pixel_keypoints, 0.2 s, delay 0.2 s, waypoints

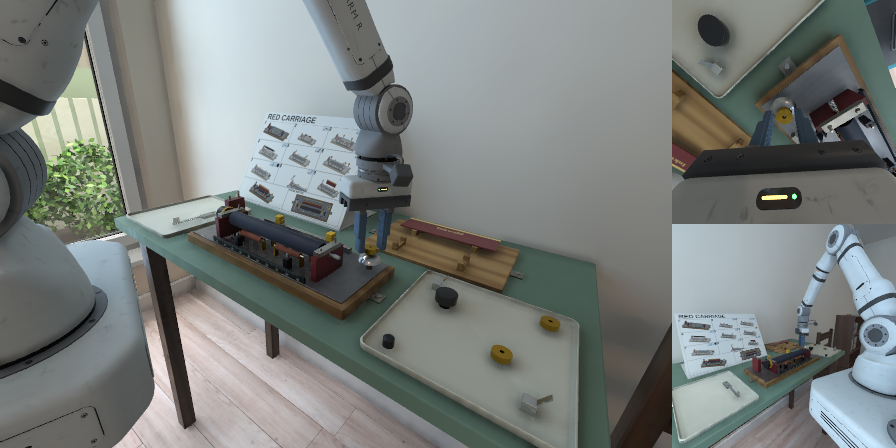R 62 35 549, -4 93 37, -94 9 -32, 31. Base. Camera 307, 4 -93 -37

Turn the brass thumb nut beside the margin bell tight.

R539430501541523517524535482 B500500500
